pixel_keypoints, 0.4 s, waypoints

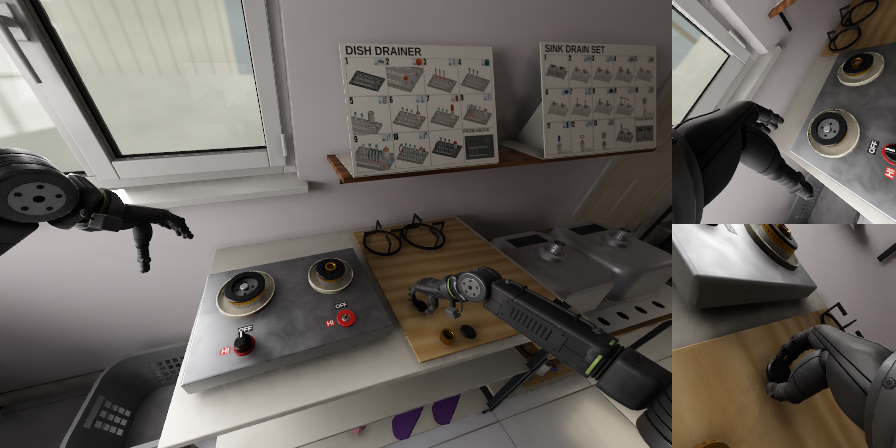R 247 237 653, -1 82 58, -62 -46 64, 32, tips 13 17 104, 20 61 105, 6 62 105, -8 34 49, -18 34 44. L -327 50 436, 0 83 56, -23 54 -81, 81, tips 13 10 103, 18 -89 104, 3 -90 105, -11 -90 102, -24 -88 86. Base. Camera 1372, 0 -83 -56

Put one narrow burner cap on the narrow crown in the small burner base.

R567550492564602498555589485t501510498i499496499m500496499r500500500l500501499 L302453500309563500352514500 B500500500
